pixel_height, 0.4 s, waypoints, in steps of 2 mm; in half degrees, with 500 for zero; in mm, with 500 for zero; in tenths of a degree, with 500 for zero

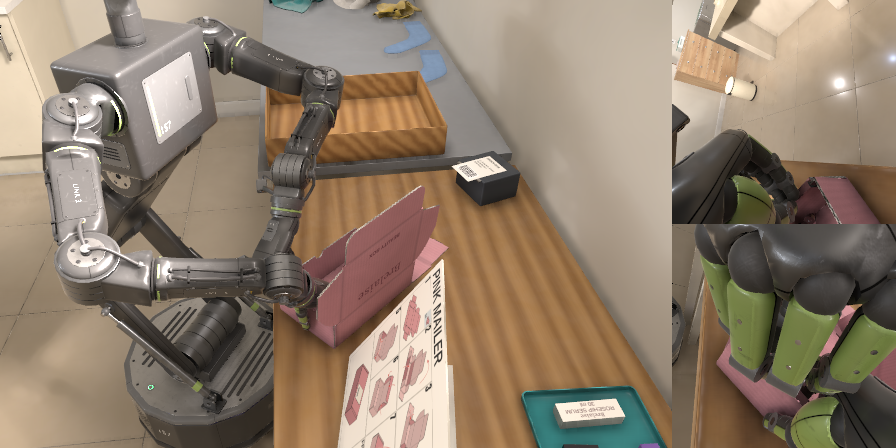R -74 833 731, -4 99 -9, 51 10 86, 2, tips 23 43 125, 29 62 125, 5 57 123, -12 54 121, -28 58 109. L -121 771 778, 32 92 -21, 70 -8 71, 0, tips 12 -37 123, 21 -46 122, 4 -49 125, -12 -51 122, -27 -53 109. Base. Camera 1639, -2 62 78, 100 3 0

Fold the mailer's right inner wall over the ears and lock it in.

R306329395499499503498t498540476i491478491m499491497r500498499l500500500 L289287425503499500500t501498499i502493503m500500500r500500500l500500500 B500500500
